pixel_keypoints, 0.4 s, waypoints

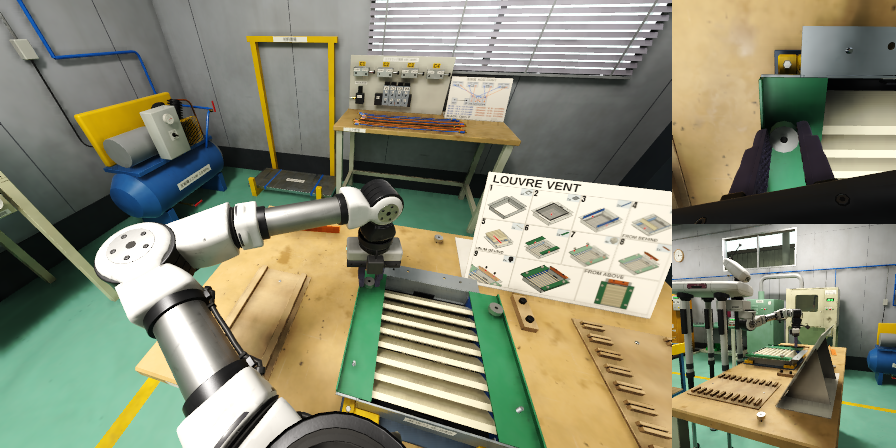R 79 134 570, 0 77 63, 100 1 -2, 26. Base. Head 0 39. Camera 548, 0 -78 -63

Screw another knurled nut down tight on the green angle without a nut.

R537528499527574520537592477 B500500500 E498500
